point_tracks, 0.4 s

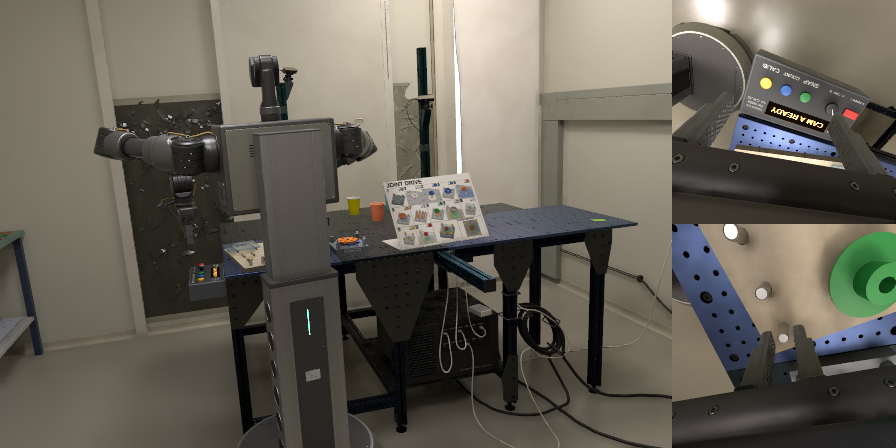R -67 84 2186, 7 98 20, -25 -18 95, 21. L -551 53 2020, 7 98 20, -36 -17 92, 102. Base. Camera 574, -7 -98 -20
0: (316.3, 214.7, 2.162)
1: (319.6, 244.9, 2.167)
2: (317.3, 242.7, 2.206)
10: (183.6, 205.6, 1.996)
11: (185.9, 234.1, 2.076)
12: (189.4, 240.3, 1.965)
base: (0.000, 0.000, 0.000)

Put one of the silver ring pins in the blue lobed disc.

0: (316.3, 214.5, 2.161)
1: (319.0, 244.1, 2.176)
2: (317.9, 243.0, 2.196)
10: (183.5, 205.7, 1.996)
11: (185.9, 234.2, 2.076)
12: (189.4, 240.4, 1.965)
